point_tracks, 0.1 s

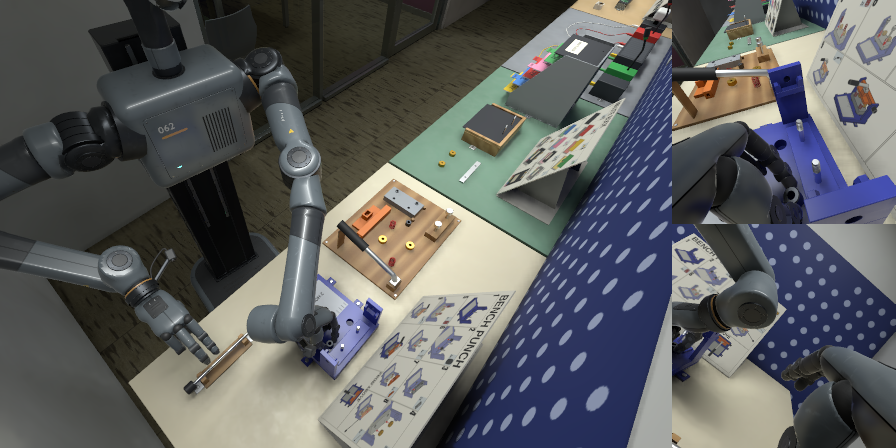R -294 249 716, 34 79 51, 66 19 -72, 96, tips 17 -13 122, 29 106 123, 6 107 125, -13 40 67. L -19 291 835, 22 78 59, -55 59 -59, 5, tips 17 -31 123, 25 -59 125, 6 -45 64, -14 -42 56. Base. Camera 874, 4 -59 -80
0: (163.3, 302.4, 0.654)
1: (187.7, 328.6, 0.758)
2: (207.8, 352.5, 0.674)
3: (0.017, -0.013, 0.122)
4: (0.029, 0.106, 0.123)
5: (0.006, 0.107, 0.125)
6: (-0.013, 0.040, 0.067)
10: (315.0, 309.7, 0.765)
11: (324.5, 344.0, 0.828)
12: (330.0, 336.1, 0.842)
13: (0.017, -0.031, 0.123)
14: (0.025, -0.059, 0.125)
15: (0.006, -0.045, 0.064)
16: (-0.014, -0.042, 0.056)
base: (0.000, 0.000, 0.000)

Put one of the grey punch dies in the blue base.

0: (163.4, 302.5, 0.654)
1: (187.8, 328.6, 0.758)
2: (207.9, 352.6, 0.674)
4: (0.029, 0.106, 0.124)
10: (315.1, 309.9, 0.765)
11: (324.9, 343.5, 0.830)
12: (329.5, 337.1, 0.842)
13: (0.018, -0.039, 0.121)
14: (0.024, -0.051, 0.122)
15: (0.006, -0.044, 0.064)
16: (-0.013, -0.042, 0.056)
